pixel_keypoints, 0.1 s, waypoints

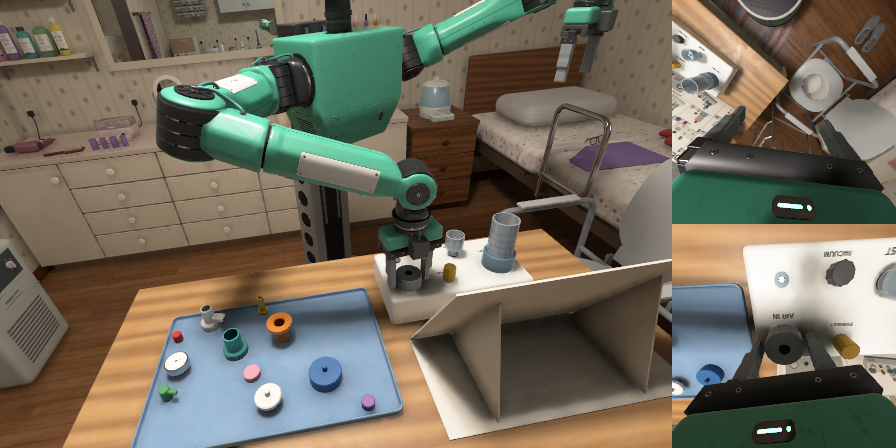R 147 106 714, 8 84 53, 96 -21 20, 62. L 518 -333 764, 8 84 53, 78 -38 49, 110. Base. Camera 579, -8 -84 -53

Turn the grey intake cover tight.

R573503499559593477582561521 L752175500748264500721279500 B500500500
